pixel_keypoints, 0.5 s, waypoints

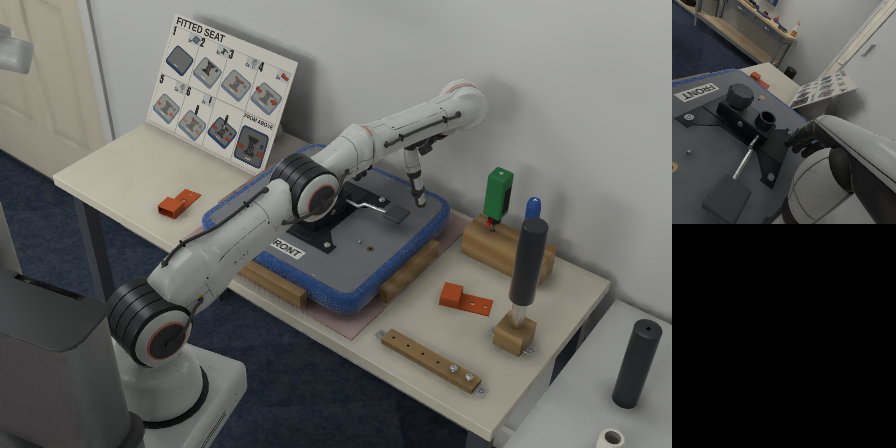R 120 -85 1961, -6 77 64, -82 -40 41, 136, tips 22 -15 175, 30 149 177, 6 149 178, -17 149 173, -40 144 147. Base. Camera 1298, 0 -77 -64

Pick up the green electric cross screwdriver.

R565356484581443484540405485t500515502i500476501m500478500r500479500l500489506 B500500500
